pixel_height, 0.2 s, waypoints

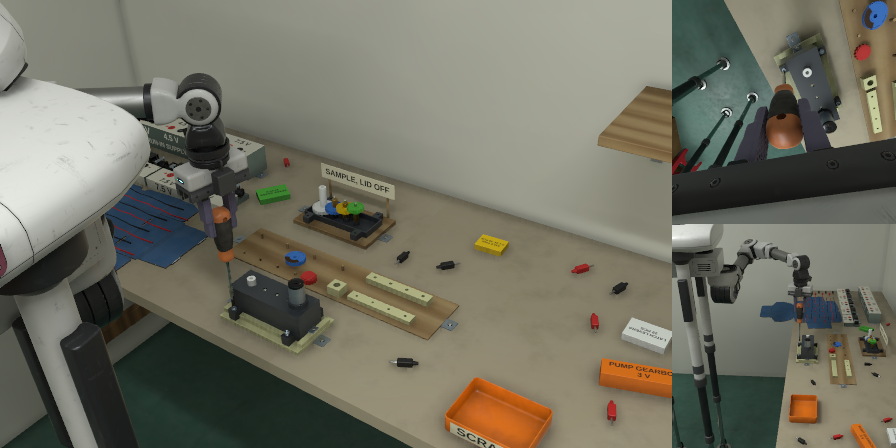R -234 683 1064, 0 100 -1, 75 1 66, 31. Camera 892, -3 55 84, 100 6 0

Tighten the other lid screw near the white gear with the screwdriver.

R220223209500438500491
